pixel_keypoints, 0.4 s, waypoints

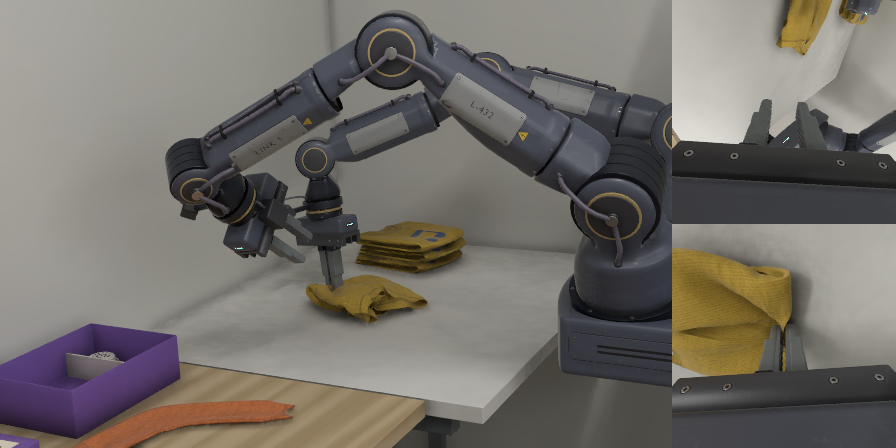R -2 105 1951, 14 98 16, -73 0 69, 3. L -54 31 1631, 61 45 65, 26 -89 37, 26. Base. Camera 1362, -5 -97 -23

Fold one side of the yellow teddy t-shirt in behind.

R487490502501590502494590500
